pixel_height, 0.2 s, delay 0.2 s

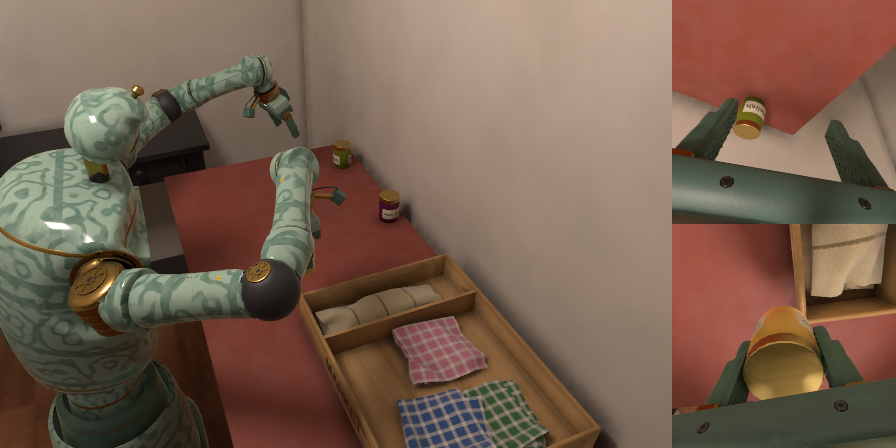R -79 749 893, 1 100 0, 46 -1 -89, 55. L -150 738 1458, 31 92 24, -61 0 80, 84. Base. Camera 906, 0 60 80, 100 1 0

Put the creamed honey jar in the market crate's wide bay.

R321280155499504501492 L285126167500500500500 B500500500
